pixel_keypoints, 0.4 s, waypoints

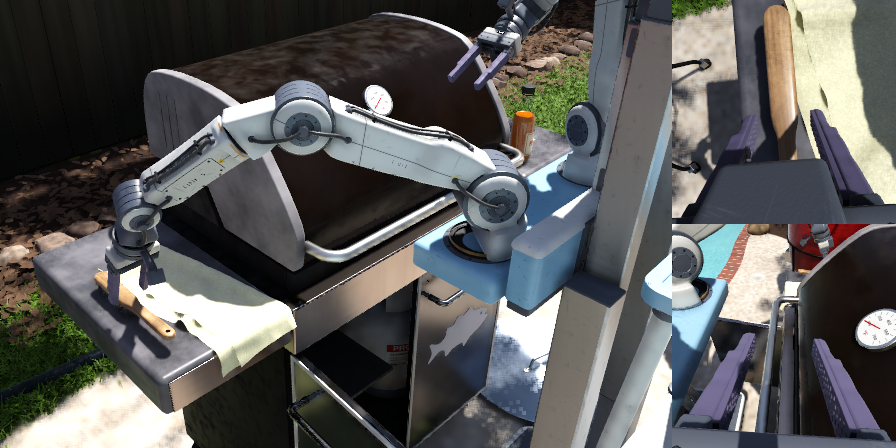R 266 -295 1375, -64 71 -30, -69 -37 61, 54. L -378 121 1230, -28 62 74, 72 -37 59, 49. Camera 1673, 0 -85 -52

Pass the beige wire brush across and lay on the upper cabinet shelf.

R662229500 L295558524307600522274624523
